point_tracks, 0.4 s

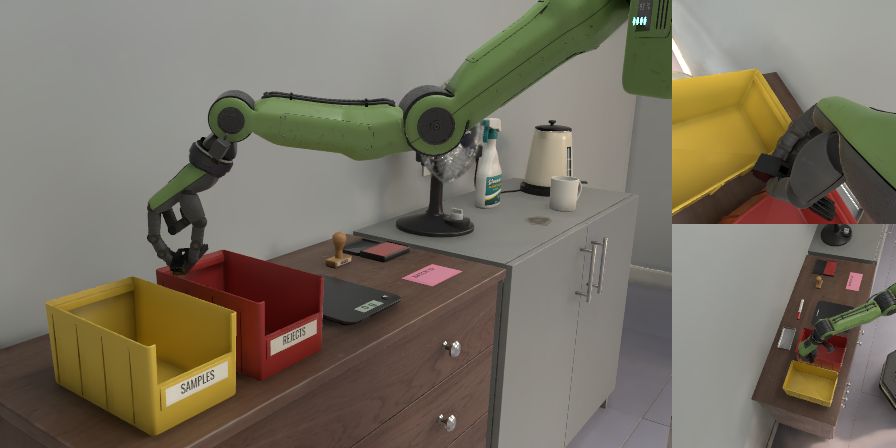R -230 46 1040, 11 97 22, -99 8 15, 16, tips 17 31 124, 24 63 125, 7 62 125, -10 43 56. Camera 484, 1 -97 -25
0: (168.2, 174.6, 1.013)
1: (193.1, 252.6, 1.037)
2: (169.9, 254.4, 1.042)
3: (0.017, 0.031, 0.124)
4: (0.024, 0.063, 0.125)
5: (0.007, 0.062, 0.125)
6: (-0.010, 0.043, 0.056)

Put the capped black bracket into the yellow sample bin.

0: (140.8, 186.0, 0.924)
1: (161.4, 272.7, 0.943)
2: (145.7, 274.2, 0.943)
3: (0.019, 0.054, 0.116)
4: (0.022, 0.053, 0.121)
5: (0.006, 0.051, 0.120)
6: (-0.010, 0.042, 0.056)
